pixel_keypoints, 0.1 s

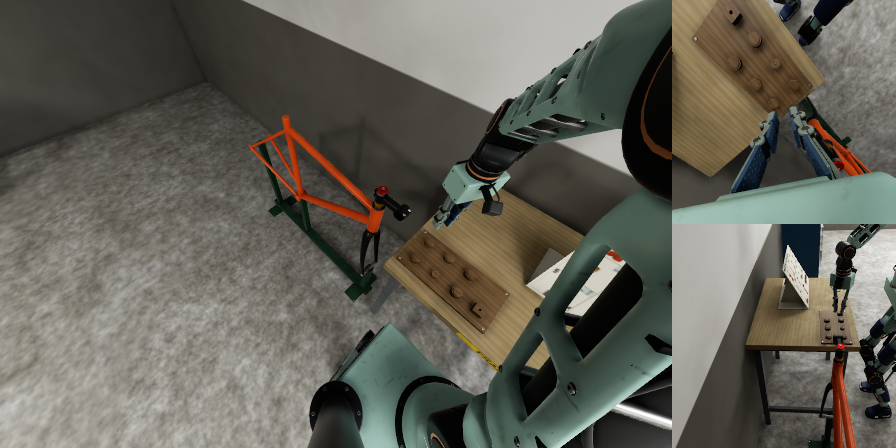R 287 -9 596, 0 53 85, -96 22 -14, 21. Base. Camera 684, 0 -53 -85

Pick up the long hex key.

R651478467631516474618523470 B500500500
